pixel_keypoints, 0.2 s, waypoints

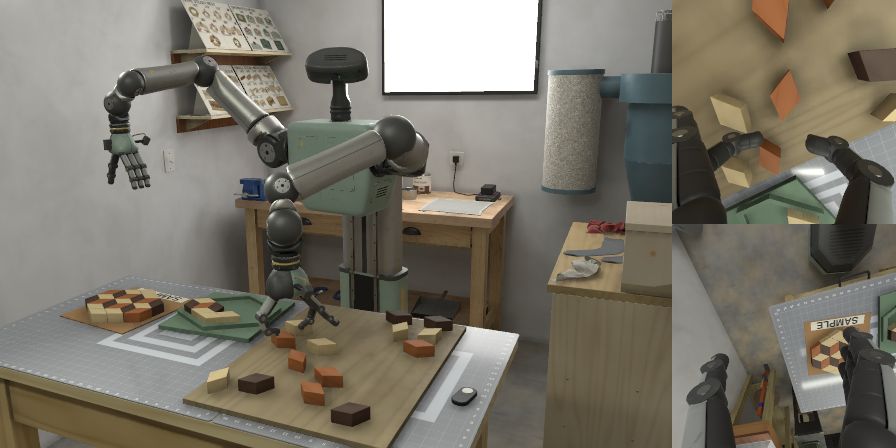R -641 -130 1867, 3 97 23, 81 12 -57, 126, tips 0 -75 145, 23 74 147, 0 74 147, -23 74 147. L -100 232 1315, 3 97 23, -88 13 -46, 43, tips 0 32 129, 23 -100 131, 0 -29 131, -23 -102 129. Base. Camera 1570, -2 -97 -23

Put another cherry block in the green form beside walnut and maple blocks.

R286376500276432500305438500 L465592467452679467483669469t500500500i500497497m500500500r500500500 B500500500
